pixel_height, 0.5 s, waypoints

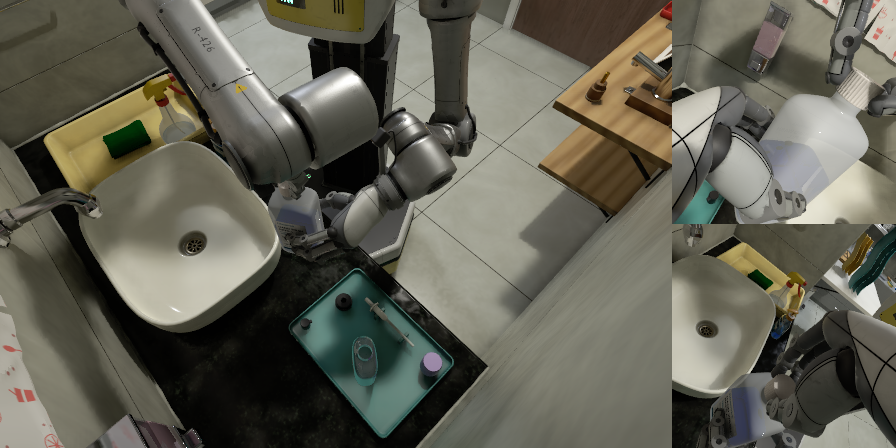R -94 483 367, 2 100 0, -61 1 79, 20, tips 16 34 133, 26 70 135, 5 70 135, -11 47 60. L -87 593 364, -85 46 24, 27 1 96, 51, tips 13 -16 134, 25 -83 135, 7 -84 136, -11 -84 131. Base. Camera 856, -4 85 52, 100 4 0

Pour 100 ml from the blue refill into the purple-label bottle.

R286183374499371502485t503538482i497479492m500481491r500499500 L300223264501500500485t502460488i499522495m499511498r501505500 B500500500
